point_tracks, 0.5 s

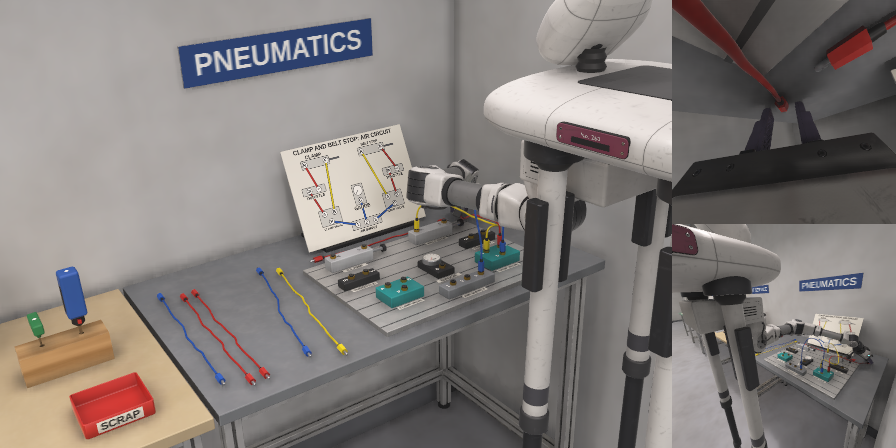R 389 -52 2283, 8 42 90, -100 4 8, 31. Base. Camera 892, -6 -92 -39
0: (460.9, 188.9, 2.174)
1: (466.3, 206.1, 2.281)
2: (449.9, 206.8, 2.285)
base: (0.000, 0.000, 0.000)

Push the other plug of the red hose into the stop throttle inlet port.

0: (460.9, 192.0, 2.178)
1: (466.3, 209.0, 2.285)
2: (449.9, 209.6, 2.289)
